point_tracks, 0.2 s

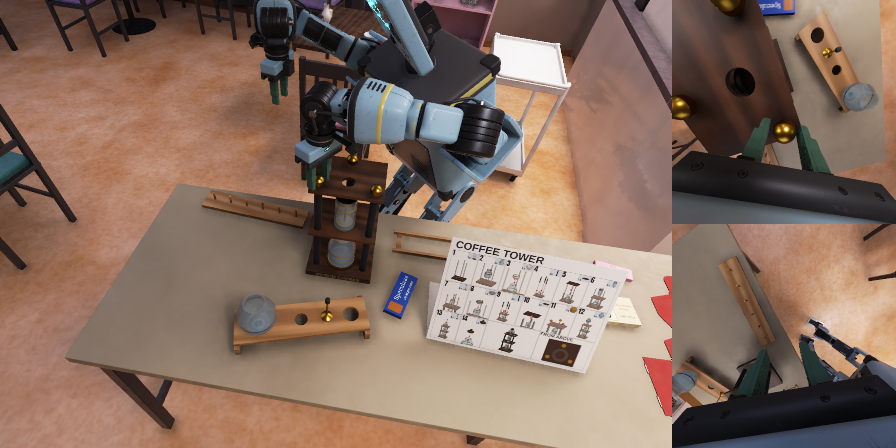R -167 -381 1146, -4 66 75, 39 -68 62, 42. L -43 -108 945, -6 67 74, -67 52 -53, 38. Base. Camera 993, 5 -67 -74
0: (276.2, 55.2, 1.056)
1: (273.9, 100.0, 1.127)
2: (283.9, 90.1, 1.165)
10: (318.6, 138.2, 0.856)
11: (309.0, 184.5, 0.930)
12: (325.4, 173.6, 0.960)
base: (0.000, 0.000, 0.000)

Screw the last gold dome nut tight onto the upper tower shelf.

0: (276.1, 55.3, 1.056)
1: (273.9, 100.1, 1.127)
2: (283.9, 90.2, 1.165)
10: (318.6, 138.2, 0.856)
11: (308.9, 184.4, 0.930)
12: (325.5, 173.7, 0.960)
